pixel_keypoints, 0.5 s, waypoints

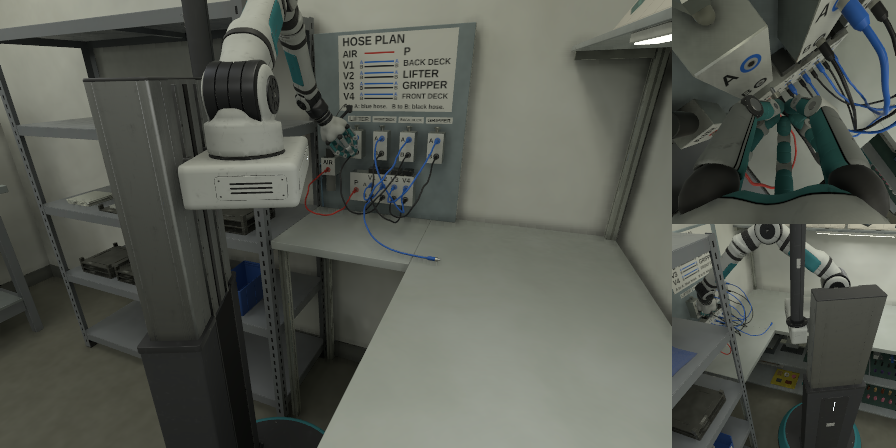R 54 -268 1361, 59 62 52, -24 75 -62, 10, tips 0 -13 147, 13 -4 146, 8 11 147, -7 10 146, -12 -4 147. Base. Camera 530, -2 -93 -37

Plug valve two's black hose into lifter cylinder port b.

R494355503514388500514394505t500500500i500500500m483493491r516498493l501500500 B500500500
